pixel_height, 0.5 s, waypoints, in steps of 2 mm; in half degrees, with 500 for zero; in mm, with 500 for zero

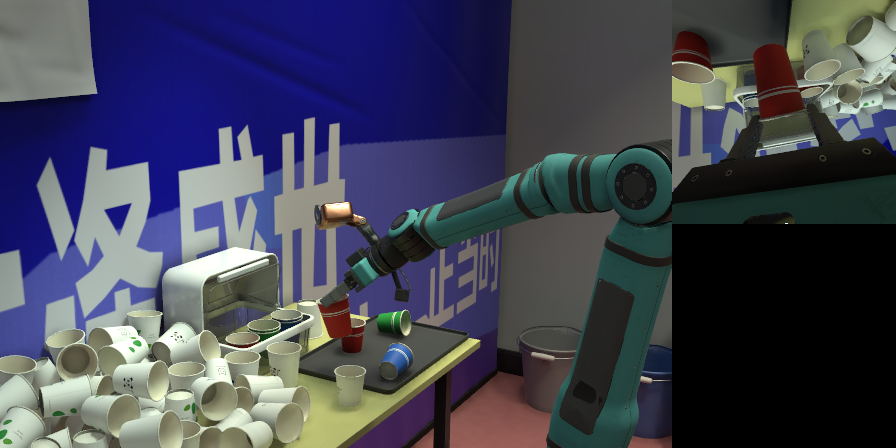R -7 568 1773, -72 64 26, -34 0 -94, 63. Camera 1462, 0 23 97, 100 0 0

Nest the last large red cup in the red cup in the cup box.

R304290456502434528499
